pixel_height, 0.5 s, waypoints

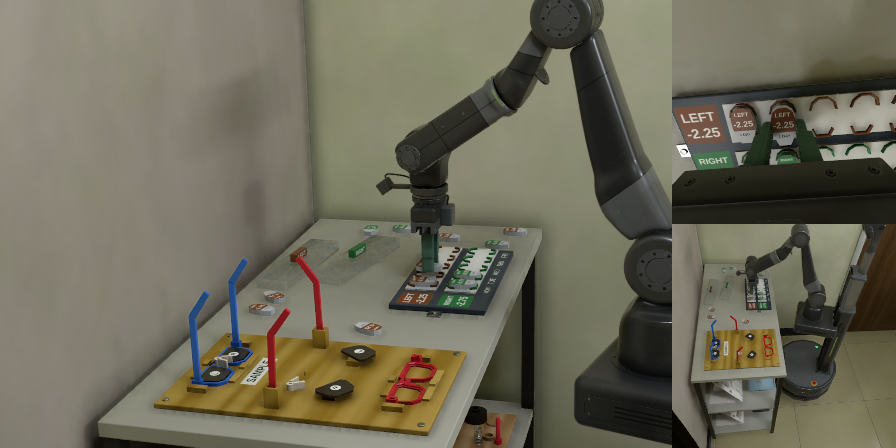R 148 677 1993, 0 100 0, 30 0 95, 27. Base. Camera 720, -1 29 96, 100 4 0

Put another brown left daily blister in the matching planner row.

R430268030500500500513 B500500500
